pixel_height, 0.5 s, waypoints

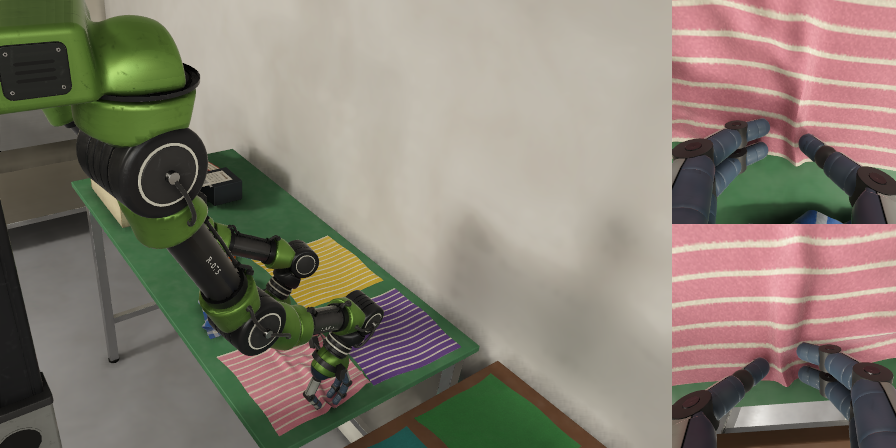R 68 1054 967, 0 100 0, 80 0 59, 24, tips 0 -22 145, 12 20 147, -12 20 146. L -71 1054 1151, 0 100 0, -80 0 -59, 26, tips 0 22 145, 12 -21 146, -12 -21 146. Base. Camera 1071, 4 52 85, 100 -9 0

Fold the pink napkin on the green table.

R325399015500500500485t500508500i500491500m500492500 L270339014500500500486t500493500i500509501m500508501 B500500500
